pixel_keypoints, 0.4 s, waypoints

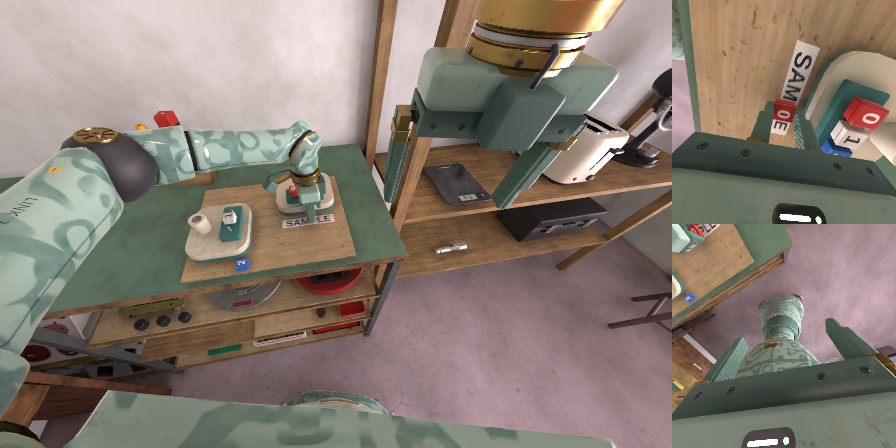R 120 -35 243, 0 64 77, 100 6 -5, 110. L -71 -29 620, 0 64 77, -23 -75 62, 27. Base. Camera 507, 0 -64 -77

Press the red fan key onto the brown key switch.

R675251497548446498670455498 L429421405442475406438482432 B500500500
